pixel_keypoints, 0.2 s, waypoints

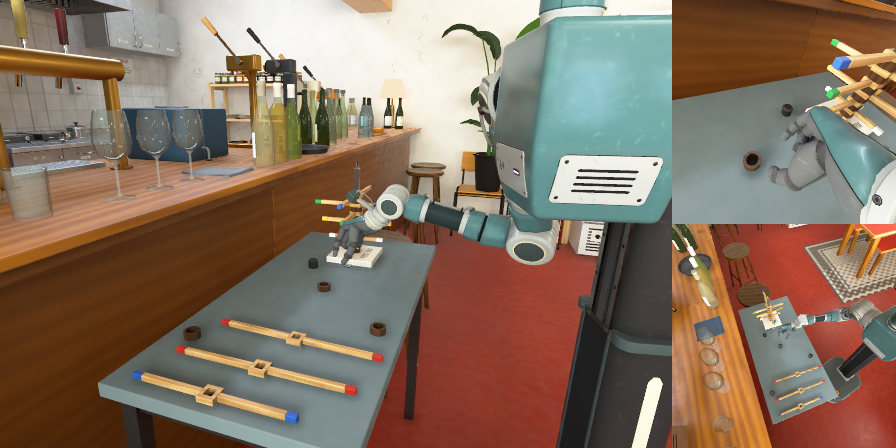R 12 87 1123, -40 91 12, -38 -28 88, 28, tips 15 17 124, 15 76 126, 6 44 74, -10 40 66, -22 40 60. Base. Camera 1215, 1 -96 -28

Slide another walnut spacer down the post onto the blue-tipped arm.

R513503502501568497492557502t500500500i499500500m500500500r500500500l500500500 B500500500
